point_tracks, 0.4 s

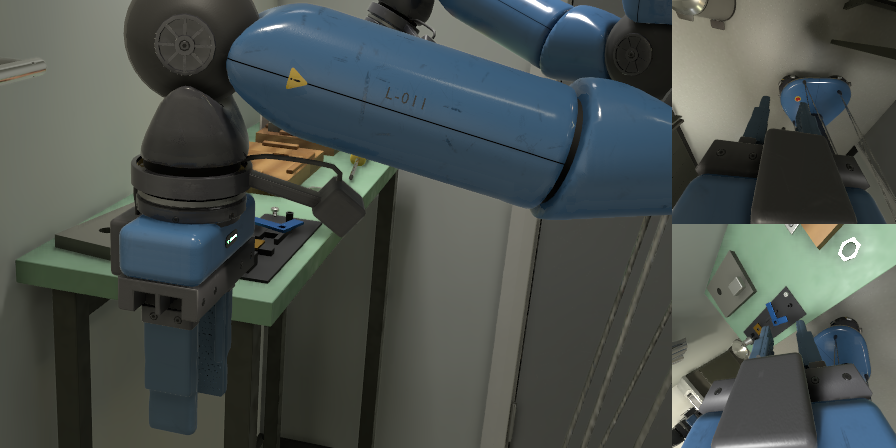R -4 -131 1139, -52 84 16, 62 24 75, 35. L -93 107 570, -6 94 32, 25 -30 92, 40. Base. Camera 376, 6 -95 -32
0: (382.1, 37.3, 1.120)
1: (318.5, 112.7, 1.118)
2: (345.3, 126.8, 1.159)
10: (190.8, 211.6, 0.531)
11: (206.7, 370.0, 0.597)
12: (169.0, 414.2, 0.542)
base: (0.000, 0.000, 0.000)

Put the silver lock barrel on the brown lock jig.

0: (381.9, 38.3, 1.125)
1: (318.6, 113.3, 1.123)
2: (345.3, 127.5, 1.164)
10: (192.5, 207.6, 0.535)
11: (207.8, 366.0, 0.601)
12: (170.4, 409.1, 0.546)
base: (0.007, -0.067, 0.000)
